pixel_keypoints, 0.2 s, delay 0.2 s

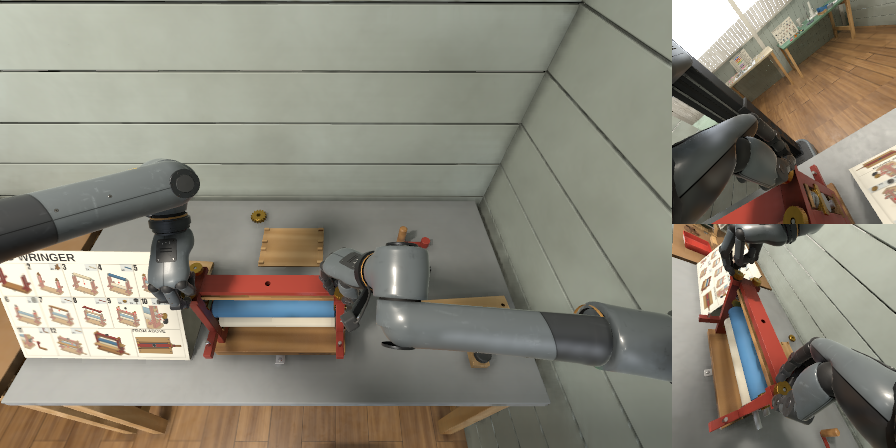R 8 134 626, 1 64 77, -65 -58 49, 16, tips 16 31 123, 25 62 124, 6 65 124, -13 40 61. L -300 132 623, -1 64 77, -8 -77 64, 0, tips 26 -48 119, 24 -57 124, 6 -61 126, -14 -43 56. Base. Head 0 50. Camera 852, 0 -64 -77

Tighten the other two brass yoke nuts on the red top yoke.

R504548505505606508501593499t506531487i499483494m500484493r500501497 L322546505350588508347606502t496480489i499518492m500521489r500501501 B500500500
